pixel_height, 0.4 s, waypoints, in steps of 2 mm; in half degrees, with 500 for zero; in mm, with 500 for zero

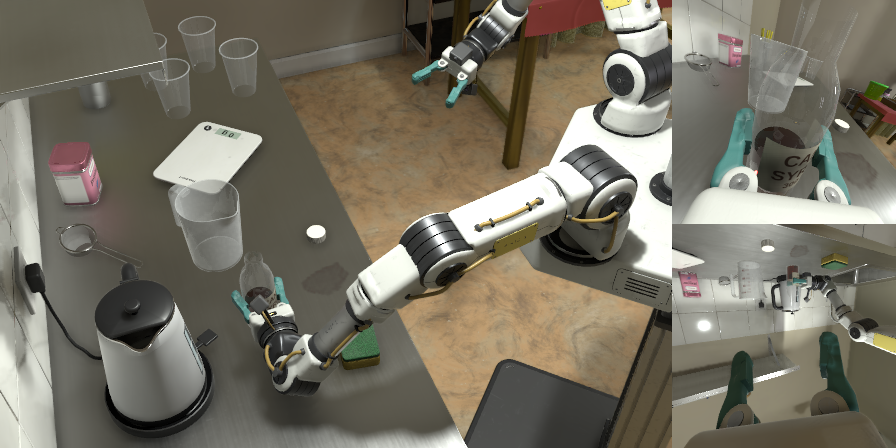R 162 878 1295, -69 26 -67, 72 22 -66, 72. L -175 1037 914, -39 0 92, 92 0 39, 62. Camera 2018, -2 69 72, 100 4 0

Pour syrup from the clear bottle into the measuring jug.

R433089570500500500500 L259284498502502494489
